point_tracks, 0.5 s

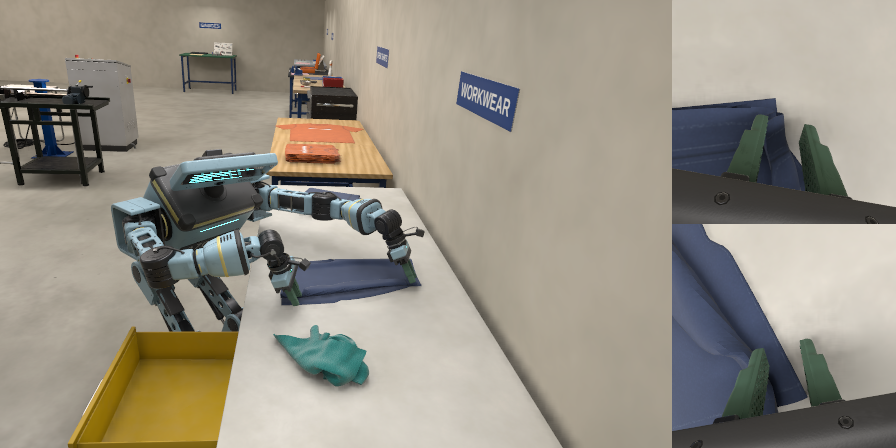R -122 227 1443, 31 80 51, -12 56 -82, 30. L 260 182 1597, 41 90 13, -24 25 -94, 30. Base. Camera 1614, 5 -92 -39
0: (281.0, 267.2, 1.382)
1: (296.9, 291.1, 1.464)
2: (293.7, 302.2, 1.423)
10: (397.4, 244.7, 1.581)
11: (410.5, 278.9, 1.574)
12: (411.9, 273.7, 1.621)
base: (0.000, 0.000, 0.000)

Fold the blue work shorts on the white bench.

0: (282.4, 259.0, 1.349)
1: (295.9, 284.8, 1.434)
2: (291.7, 299.6, 1.371)
10: (394.0, 235.5, 1.559)
11: (403.0, 272.2, 1.530)
12: (408.6, 266.6, 1.595)
